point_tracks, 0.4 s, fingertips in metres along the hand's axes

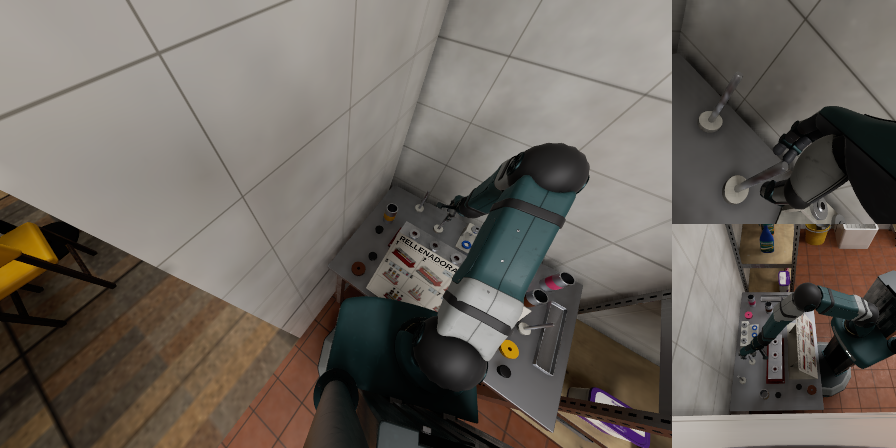R 481 -41 947, 0 51 86, 51 -74 44, 34, tips 15 22 125, 24 71 125, 6 71 125. Base. Camera 931, 0 -51 -86
0: (462.8, 195.9, 0.844)
1: (446.9, 218.0, 0.935)
2: (450.6, 208.8, 0.959)
3 thumb: (0.015, 0.022, 0.125)
4 index: (0.024, 0.071, 0.125)
5 middle: (0.006, 0.071, 0.125)
base: (0.000, 0.000, 0.000)

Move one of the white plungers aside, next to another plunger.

0: (458.8, 201.2, 0.872)
1: (443.7, 222.0, 0.963)
2: (447.4, 213.0, 0.987)
5 middle: (0.006, 0.072, 0.125)
